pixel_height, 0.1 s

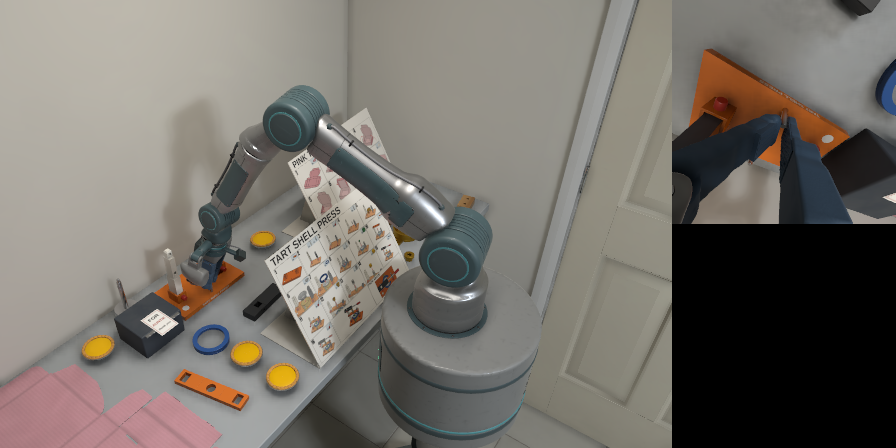R -351 1072 1163, -27 96 6, -35 -3 -94, 6. Base. Camera 1119, 0 60 80, 100 0 0

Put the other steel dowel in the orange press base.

R206283043500500500499
